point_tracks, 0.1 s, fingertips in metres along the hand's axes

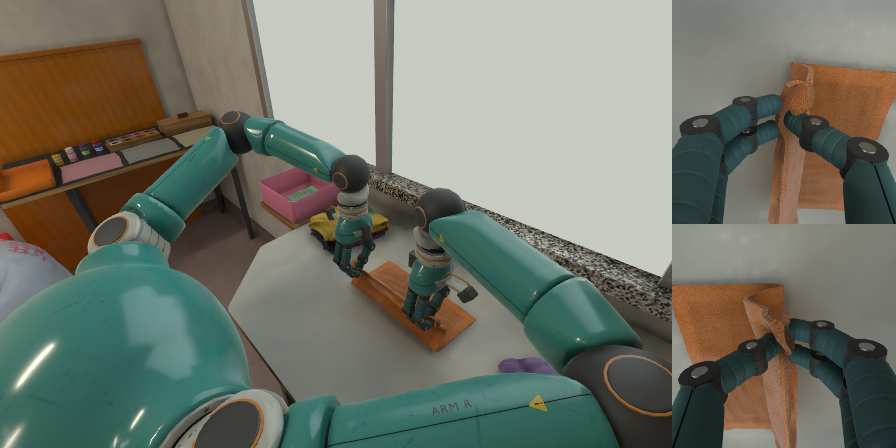R 171 174 636, 7 82 57, -77 40 -49, 1, tips 0 -9 144, 12 8 145, -12 9 146. L 47 99 767, 8 83 56, 76 -41 50, 1, tips 0 9 144, 12 -9 146, -12 -10 145. Base. Camera 598, -8 -83 -56
0: (431.2, 268.0, 0.568)
1: (428.9, 312.4, 0.641)
2: (421.7, 318.3, 0.631)
3 thumb: (0.000, -0.009, 0.144)
4 index: (0.012, 0.008, 0.145)
5 middle: (-0.012, 0.009, 0.146)
10: (352.9, 222.9, 0.700)
11: (358.9, 264.2, 0.772)
12: (352.2, 268.6, 0.762)
13 thumb: (0.000, 0.009, 0.144)
14 index: (0.012, -0.009, 0.146)
15 middle: (-0.012, -0.010, 0.145)
base: (0.000, 0.000, 0.000)

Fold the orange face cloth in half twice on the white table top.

0: (429.1, 270.5, 0.563)
1: (426.9, 315.2, 0.636)
2: (419.9, 320.9, 0.626)
3 thumb: (0.000, -0.004, 0.141)
4 index: (0.012, 0.004, 0.143)
5 middle: (-0.012, 0.005, 0.144)
10: (350.5, 223.9, 0.697)
11: (356.4, 265.4, 0.770)
12: (349.9, 269.5, 0.760)
13 thumb: (0.000, 0.004, 0.142)
14 index: (0.012, -0.004, 0.144)
15 middle: (-0.012, -0.005, 0.143)
